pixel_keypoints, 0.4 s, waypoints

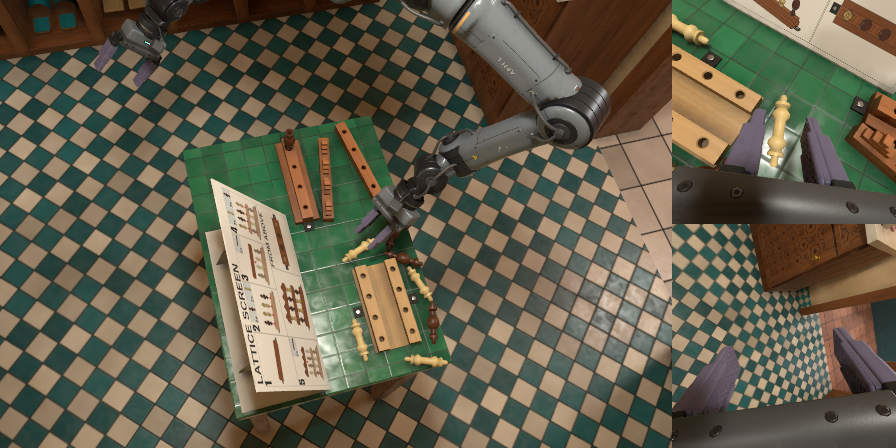R -510 -358 1443, -65 67 36, -60 -16 -78, 94. L 72 28 1388, -62 65 45, -60 -75 26, 37. Base. Camera 2156, 8 -38 -92

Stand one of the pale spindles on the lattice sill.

R312214500 L562480537521516534535543534 B500500500
